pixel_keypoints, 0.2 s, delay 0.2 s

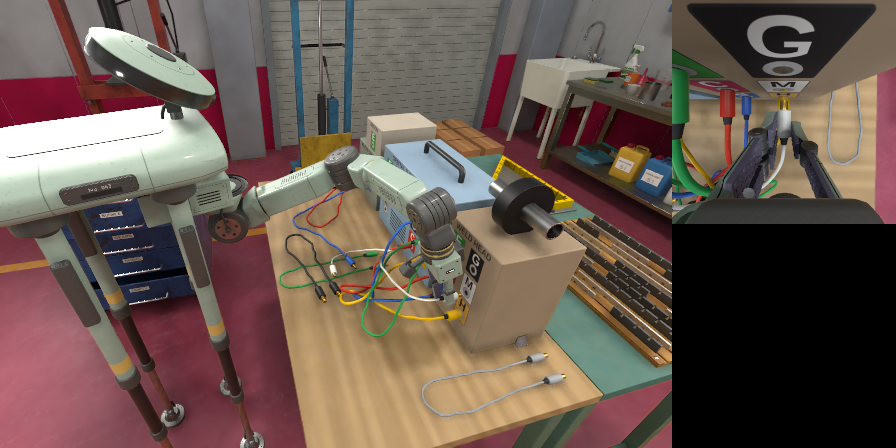R 247 156 797, 30 73 61, 26 55 -79, 17. Base. Camera 1549, 0 -82 -57

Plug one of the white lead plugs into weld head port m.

R607547504611596495616605512
